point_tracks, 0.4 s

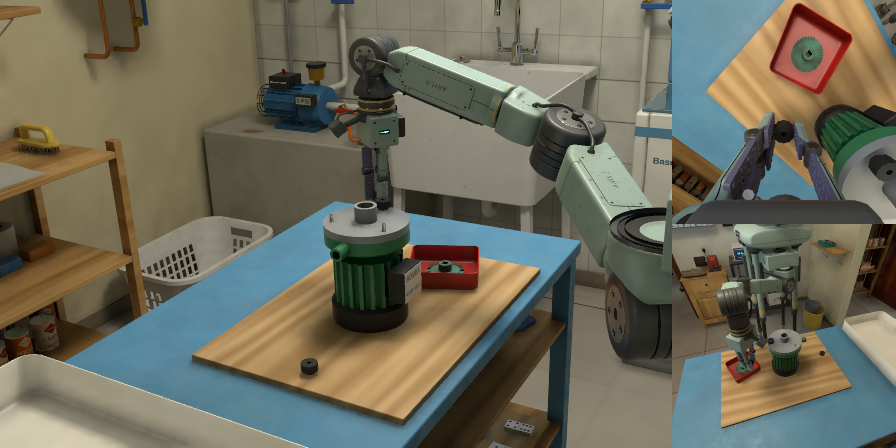R 78 -58 1504, 5 93 36, 26 34 -90, 23. Base. Camera 676, -6 -93 -37
0: (376.0, 125.5, 1.461)
1: (374.6, 186.9, 1.524)
2: (382.1, 194.3, 1.485)
base: (0.000, 0.000, 0.000)

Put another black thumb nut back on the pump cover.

0: (364.5, 95.8, 1.407)
1: (357.2, 163.2, 1.459)
2: (377.5, 165.0, 1.443)
